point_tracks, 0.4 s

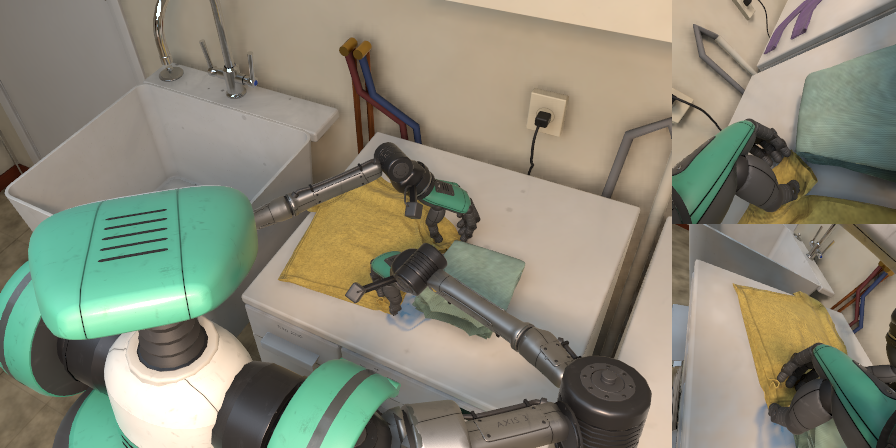R 95 137 1207, 9 68 72, -34 -66 67, 29, tips 15 25 124, 21 69 125, 4 69 125, -13 69 121, -27 72 109. L 224 23 1299, 10 69 71, -99 13 1, 32, tips 15 -23 124, 21 -71 125, 4 -71 125, -13 -71 121, -28 -74 109. Base. Camera 1831, -9 -69 -71
0: (385.1, 255.6, 1.120)
1: (393.0, 308.6, 1.191)
2: (382.2, 288.7, 1.223)
3: (0.015, 0.025, 0.124)
4: (0.021, 0.069, 0.125)
5: (0.004, 0.069, 0.125)
6: (-0.013, 0.069, 0.121)
7: (-0.027, 0.072, 0.109)
10: (451.7, 189.8, 1.214)
11: (436.7, 236.4, 1.299)
12: (463.3, 232.8, 1.299)
13: (0.015, -0.023, 0.124)
14: (0.021, -0.071, 0.125)
15: (0.004, -0.071, 0.125)
16: (-0.013, -0.071, 0.121)
17: (-0.028, -0.074, 0.109)
base: (0.000, 0.000, 0.000)

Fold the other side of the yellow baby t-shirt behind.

0: (385.3, 257.0, 1.123)
1: (393.3, 310.2, 1.193)
2: (382.3, 290.0, 1.227)
3: (0.015, 0.024, 0.124)
5: (0.004, 0.070, 0.125)
10: (451.1, 192.5, 1.218)
11: (435.8, 238.8, 1.304)
12: (463.2, 235.2, 1.304)
13: (0.015, -0.023, 0.125)
16: (-0.013, -0.072, 0.122)
